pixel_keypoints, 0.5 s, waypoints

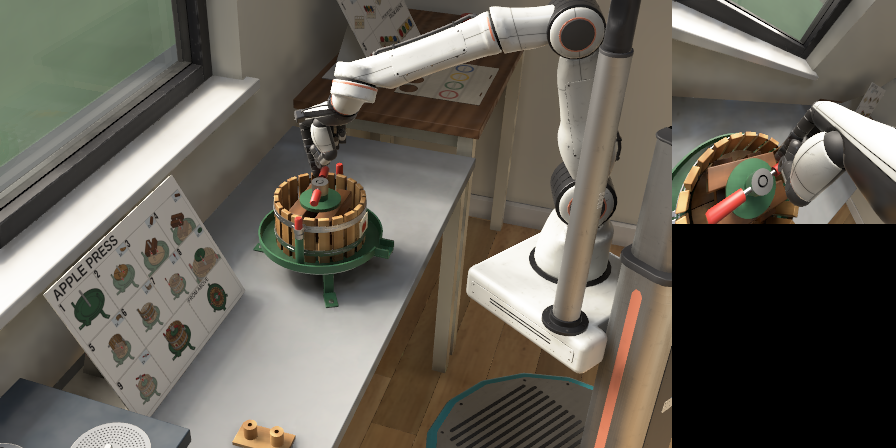R -39 -120 1864, 0 83 56, -43 -50 75, 0, tips 30 63 114, 24 68 177, 9 62 105, -14 57 94, -31 55 85. Base. Camera 1148, 0 -83 -56

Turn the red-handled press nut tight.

R491345500493420500489414500t500500500i499500500m500500500r500500500l500500500 B500500500
